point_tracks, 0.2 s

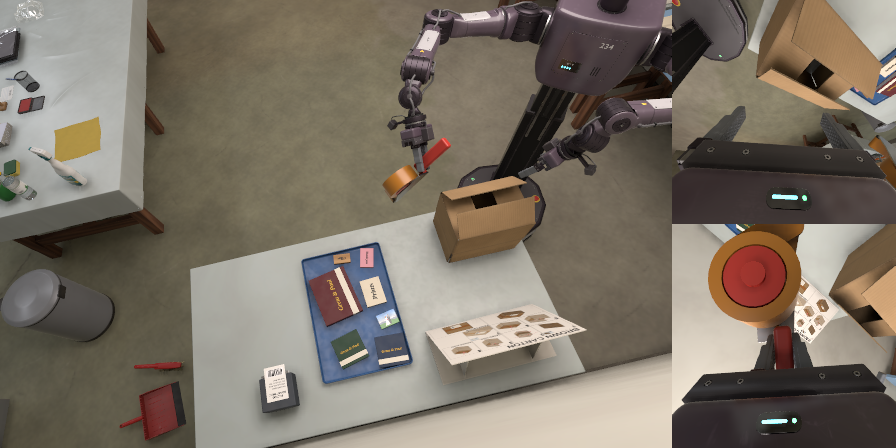R 266 -174 1153, 23 95 21, 67 -31 67, 22. L 648 -193 1234, -26 21 94, -77 54 -33, 110. Base. Camera 1492, -10 -45 -89
0: (415.0, 126.5, 1.127)
1: (418.6, 167.5, 1.139)
2: (425.7, 164.6, 1.167)
10: (563.7, 149.7, 1.120)
11: (521.2, 173.9, 1.212)
12: (544.9, 154.4, 1.255)
base: (0.000, 0.000, 0.000)

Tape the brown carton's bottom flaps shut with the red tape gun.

0: (415.4, 126.7, 1.107)
1: (420.9, 167.6, 1.121)
2: (425.7, 166.2, 1.131)
10: (562.7, 152.8, 1.113)
11: (520.1, 177.5, 1.203)
12: (541.0, 154.7, 1.248)
